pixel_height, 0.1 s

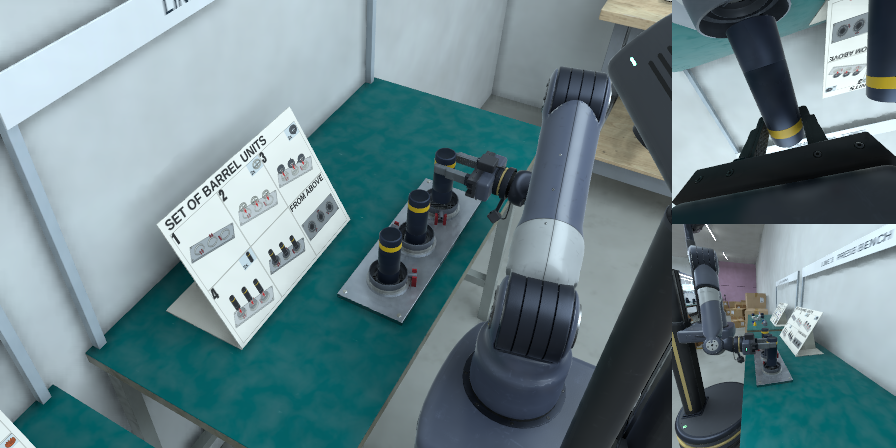R 230 918 1155, -86 0 51, -51 2 -86, 44. Base. Camera 1069, -1 69 72, 100 1 0

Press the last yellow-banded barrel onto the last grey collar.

R443164141500500500488 B500500500
